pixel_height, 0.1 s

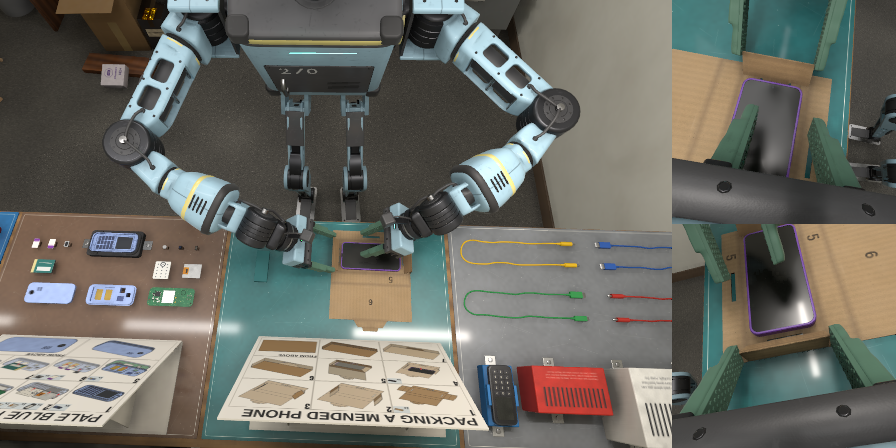R -16 902 295, 74 67 -4, -4 -1 -100, 80. L 73 882 311, -69 72 -6, 3 10 99, 47. Base. Camera 932, 0 93 38, 100 0 0

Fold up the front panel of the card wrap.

R329251030500500500490 L358233050486499498487 B500500500
